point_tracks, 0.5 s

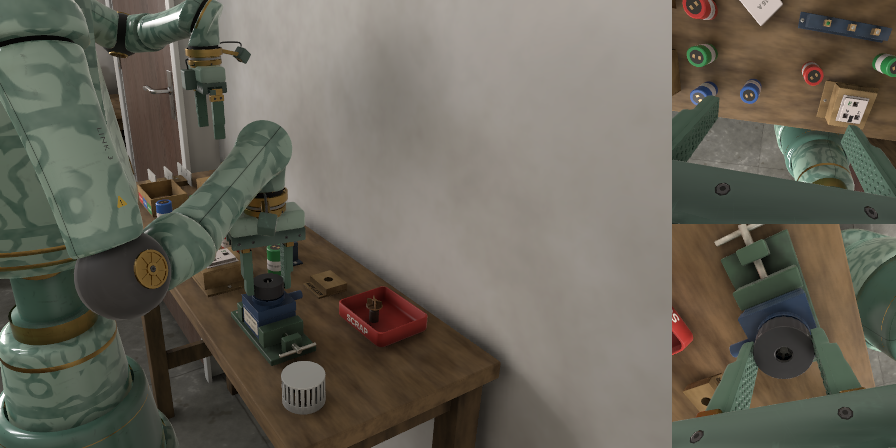R -106 91 872, -1 93 38, -92 14 -36, 48. L -251 -195 1126, 1 92 39, 46 34 -82, 110. Camera 510, 0 -92 -39
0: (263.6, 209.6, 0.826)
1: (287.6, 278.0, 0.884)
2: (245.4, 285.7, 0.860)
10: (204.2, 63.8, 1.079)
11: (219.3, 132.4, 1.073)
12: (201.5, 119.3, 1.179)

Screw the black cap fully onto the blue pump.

0: (264.1, 209.8, 0.826)
1: (285.3, 283.0, 0.870)
2: (248.8, 280.9, 0.875)
10: (204.4, 63.8, 1.079)
11: (219.5, 132.4, 1.072)
12: (201.7, 119.3, 1.179)
